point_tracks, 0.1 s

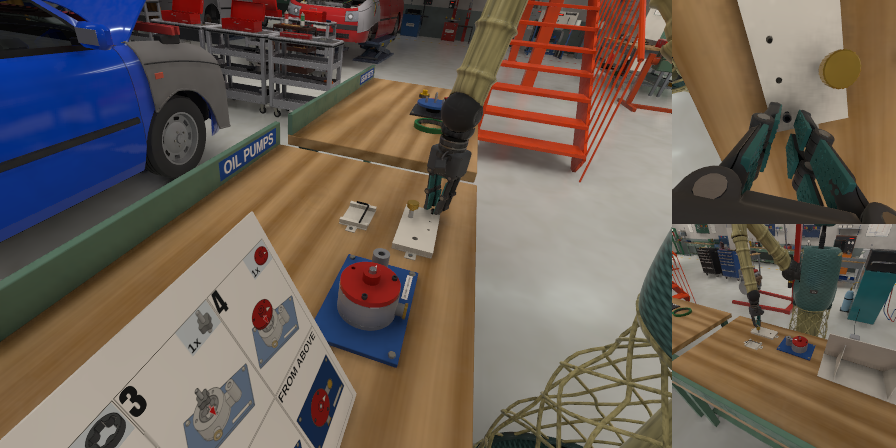R 258 -53 907, -7 83 55, -66 -45 60, 18. Base. Camera 477, 8 -83 -55
0: (448.1, 158.0, 0.841)
1: (442.7, 205.3, 0.896)
2: (430.2, 199.0, 0.919)
base: (0.000, 0.000, 0.000)

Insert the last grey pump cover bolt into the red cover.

0: (448.4, 158.7, 0.842)
1: (442.8, 205.9, 0.897)
2: (430.4, 199.6, 0.919)
